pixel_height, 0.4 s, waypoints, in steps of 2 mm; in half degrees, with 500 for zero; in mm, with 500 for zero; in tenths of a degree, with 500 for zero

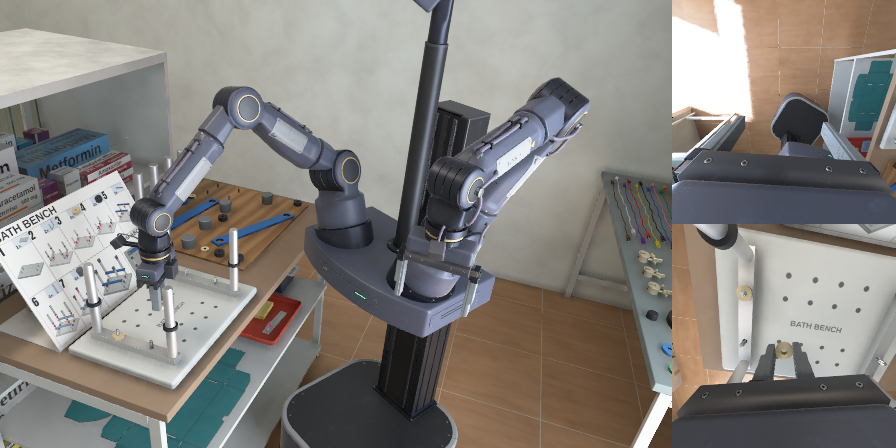R -346 787 1023, 0 100 0, 10 0 100, 23. L 215 553 781, 0 100 0, -91 0 42, 110. Base. Camera 1618, 4 47 88, 100 -8 0

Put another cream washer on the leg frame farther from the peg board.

R149324410500466501477 L431297532500500500500 B500500500
